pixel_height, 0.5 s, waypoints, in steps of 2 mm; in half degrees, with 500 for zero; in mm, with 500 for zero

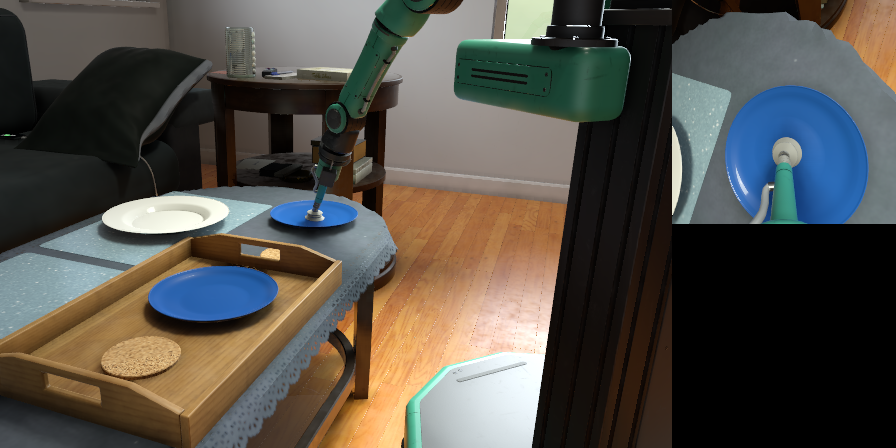R -50 438 1296, -27 93 27, 96 27 2, 40. Camera 891, 1 32 95, 100 -2 0

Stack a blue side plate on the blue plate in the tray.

R311222226500500501460
